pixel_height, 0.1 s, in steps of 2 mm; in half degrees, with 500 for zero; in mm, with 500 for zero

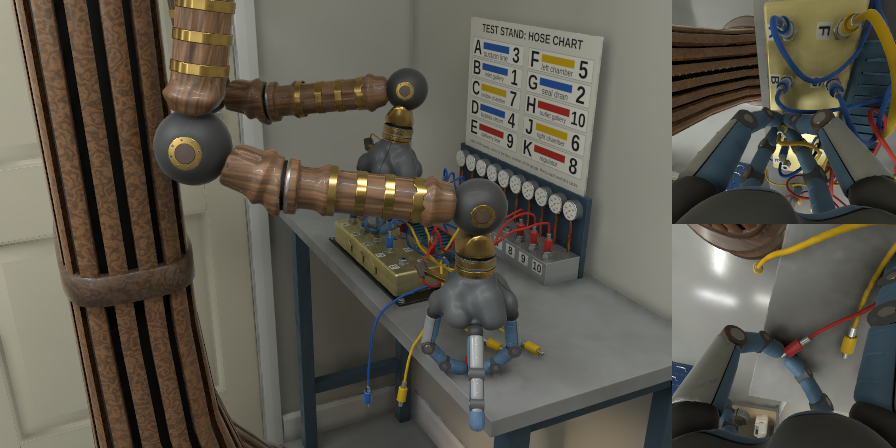R 195 644 940, 0 100 0, 99 0 -10, 7, tips 0 -13 163, 146 0 158, 0 14 163, -146 0 158. L 72 550 1336, -21 98 -7, 36 14 92, 8, tips 0 13 178, 14 0 178, 0 -15 178, -14 0 178. Camera 1485, -1 38 93, 100 3 0

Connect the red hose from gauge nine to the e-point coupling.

R468372420500500500493t500512489i495500504m500481483r508500506 L377228463500500500492t500471479i459500467m501541467r540500467
